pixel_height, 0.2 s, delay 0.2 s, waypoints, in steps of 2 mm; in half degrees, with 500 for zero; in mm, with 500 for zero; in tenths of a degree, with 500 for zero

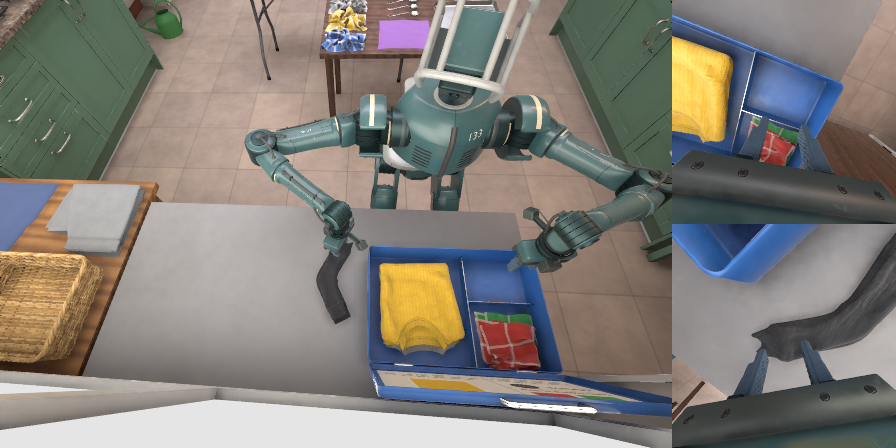R -30 895 382, 0 100 0, -47 0 -89, 46. L 441 760 260, -2 100 0, 100 2 7, 41. Base. Camera 1725, -4 89 46, 100 5 0

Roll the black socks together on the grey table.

R340246413500502500500 L523264483500502500500 B500500500
